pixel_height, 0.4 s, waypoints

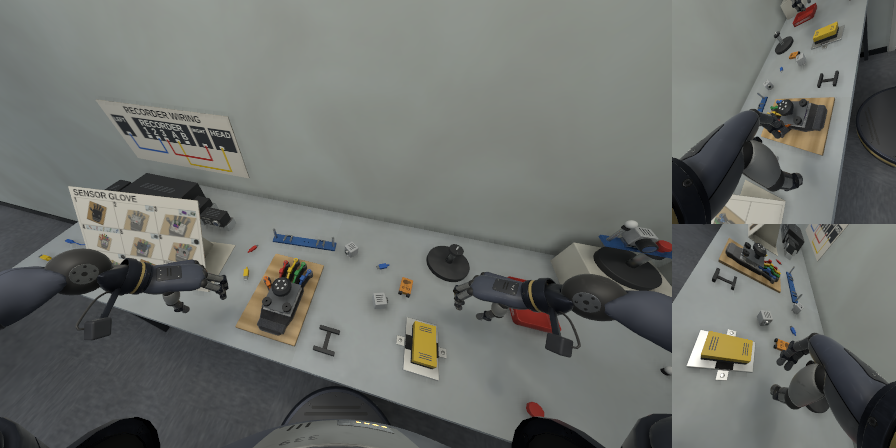R 329 545 211, 0 100 0, -77 1 64, 30, tips 15 24 125, 24 70 125, 7 70 125, -10 40 66, -21 39 60. L -312 513 221, 0 100 0, -88 0 -47, 66, tips 15 -6 125, 24 -87 126, 6 -87 126, -10 -40 66, -21 -40 59. Base. Head 0 48. Camera 688, 0 74 67, 100 0 0

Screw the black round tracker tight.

R470308143500500500501t500500500i500499500m500500500r500500500l500501499 L193302183500477500501t500500500i500500500m499500500r500500499l500500499 B500500500
